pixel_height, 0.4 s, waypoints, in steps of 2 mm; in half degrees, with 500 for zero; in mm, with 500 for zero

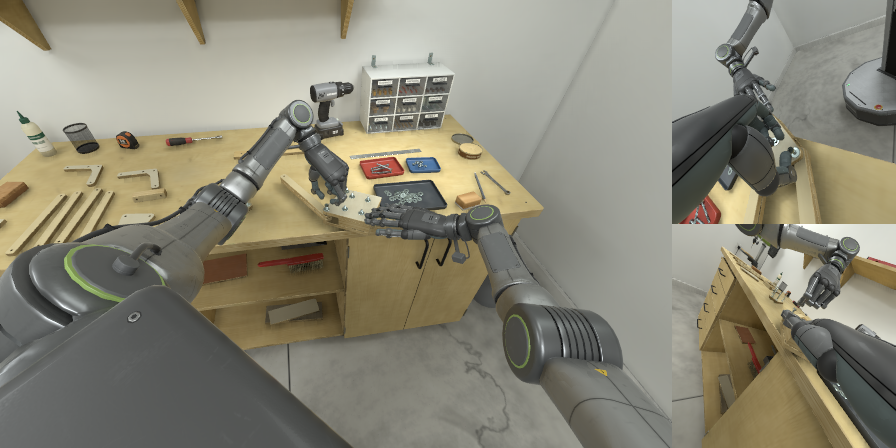R 175 634 564, -33 92 20, -80 -39 46, 27, tips 66 123 89, 30 164 123, 5 173 131, -20 166 123, -47 145 104. L -25 556 664, 0 100 1, -81 0 58, 11, tips 20 -36 128, 21 -76 129, 8 -52 89, -12 -48 78, -25 -46 71. Camera 1545, 0 70 72, 100 0 0

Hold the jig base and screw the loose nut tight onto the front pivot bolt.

R396245453498500498485t500500500i500501499m499489508r500500500l500500500 L327198499500486500499t500500500i500500500m500500500r500500500l500500500
